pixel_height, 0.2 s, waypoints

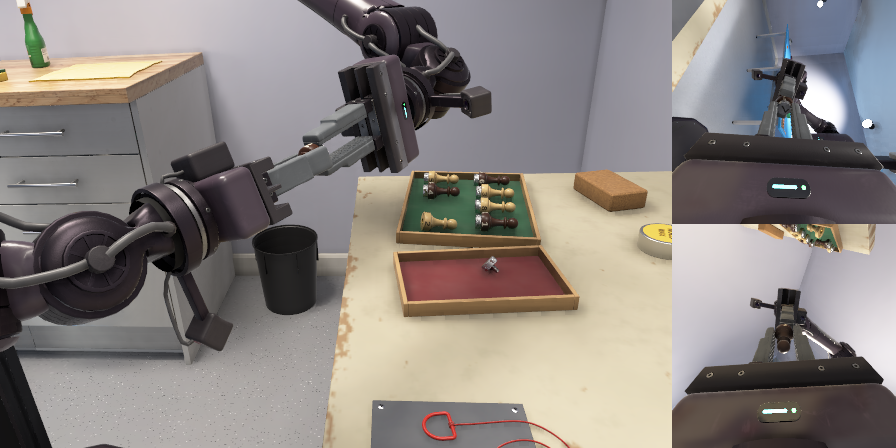R -36 157 460, 66 -6 75, -69 36 63, 26. L -20 153 484, -62 13 -77, -21 -98 1, 19. Camera 350, -2 43 90, 100 5 0

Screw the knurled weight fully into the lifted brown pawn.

R303163193535491544474 L324151196465507455494
